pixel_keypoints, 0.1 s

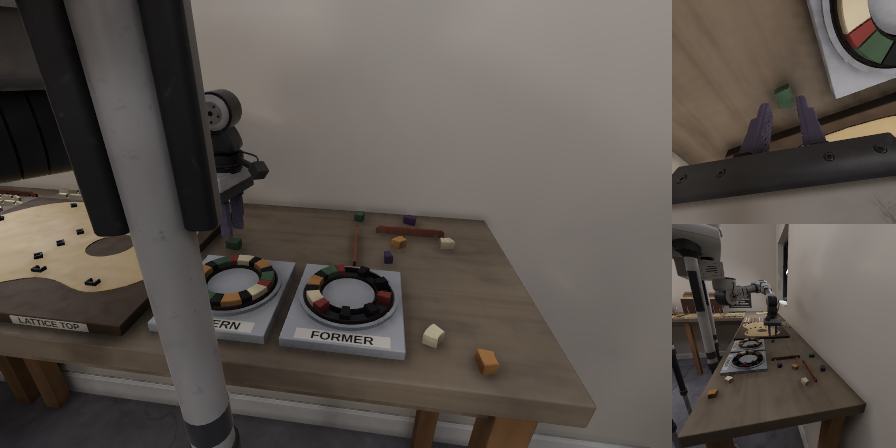R -207 6 696, -2 90 44, -31 41 -86, 29. Base. Camera 1220, 2 -90 -44

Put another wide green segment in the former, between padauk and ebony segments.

R389420504403498504389514504 B500500500
